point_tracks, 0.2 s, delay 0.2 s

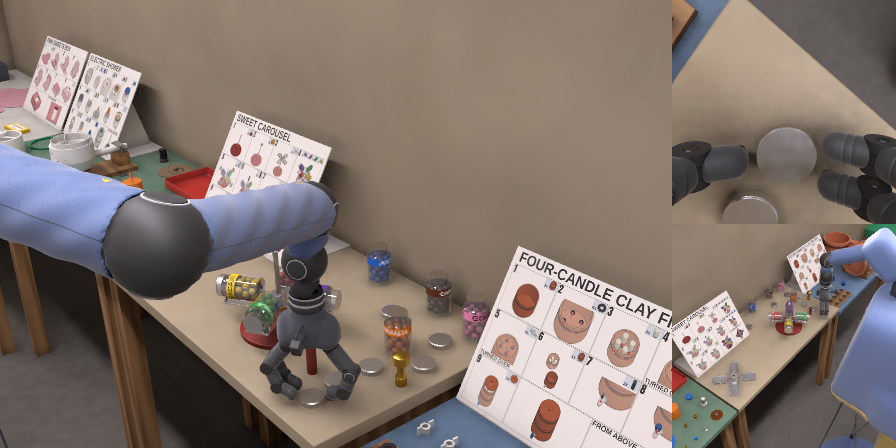R -41 300 1489, 4 91 40, -95 -8 29, 49, tips 0 -36 160, 15 35 161, -15 35 161. Base. Camera 899, -5 -91 -41
0: (308.2, 334.6, 1.440)
1: (330.6, 396.0, 1.479)
2: (293.5, 390.4, 1.499)
3: (0.000, -0.036, 0.160)
4: (0.015, 0.035, 0.161)
5: (-0.015, 0.035, 0.161)
base: (0.000, 0.000, 0.000)

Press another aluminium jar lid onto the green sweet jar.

0: (307.9, 338.6, 1.443)
1: (330.5, 399.5, 1.482)
2: (293.5, 393.9, 1.502)
3: (0.000, -0.037, 0.160)
4: (0.015, 0.036, 0.161)
